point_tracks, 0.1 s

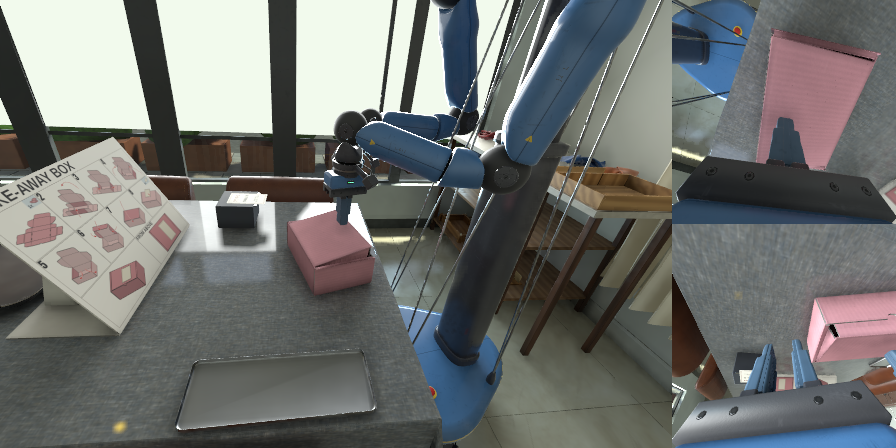R -14 -109 941, -50 84 21, 49 47 -73, 25. L 16 -14 779, -7 87 49, -92 14 -38, 0. Base. Camera 489, 7 -87 -48
0: (350.5, 152.4, 0.916)
1: (327.1, 184.5, 0.958)
2: (334.1, 190.2, 0.925)
10: (345.5, 172.5, 0.720)
11: (337.6, 218.0, 0.775)
12: (344.8, 217.0, 0.783)
base: (0.000, 0.000, 0.000)

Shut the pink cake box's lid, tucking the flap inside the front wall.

0: (346.7, 153.6, 0.916)
1: (319.9, 182.2, 0.961)
2: (329.0, 190.7, 0.934)
10: (344.8, 186.9, 0.738)
11: (337.5, 230.5, 0.793)
12: (344.5, 229.4, 0.800)
